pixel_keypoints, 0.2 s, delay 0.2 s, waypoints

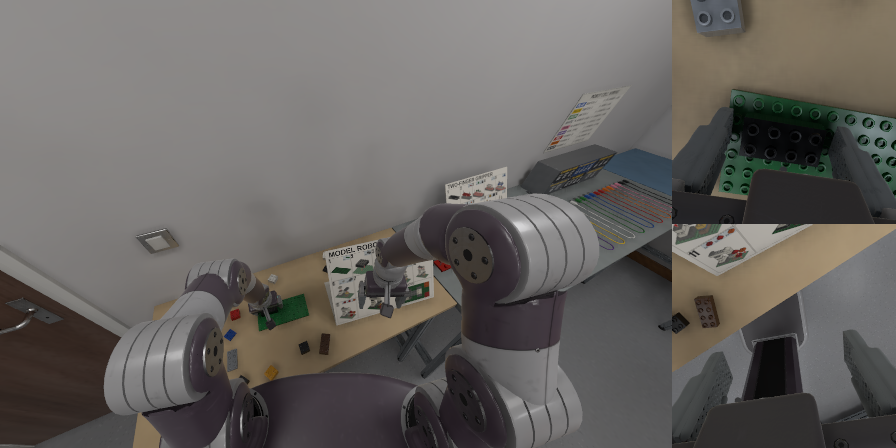R 123 221 633, 0 72 69, 100 -1 1, 94. L -262 326 870, -8 52 85, 95 -22 23, 81. Base. Camera 865, 0 -72 -69

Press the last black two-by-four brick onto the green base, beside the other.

R549580500522615501562614501 L426612496443617495420628498 B500500500
